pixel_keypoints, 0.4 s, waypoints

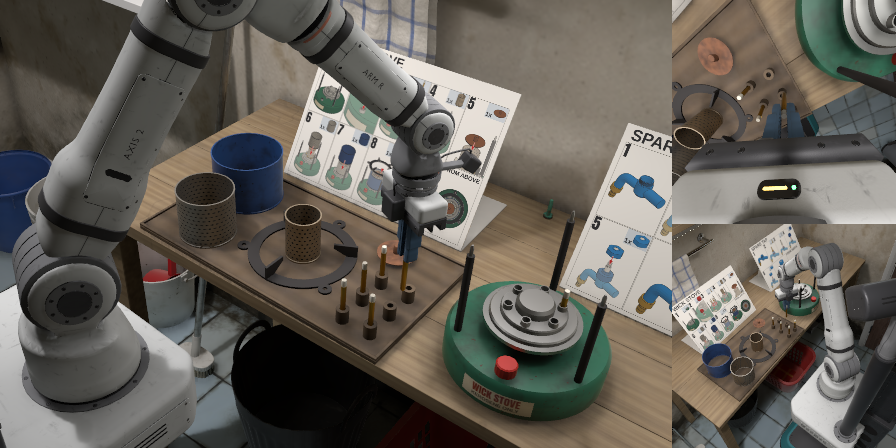R 110 41 1187, -3 80 60, 44 55 -71, 8. Base. Camera 884, 4 -80 -60

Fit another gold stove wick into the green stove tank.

R689396456670493457679505461 B500500500
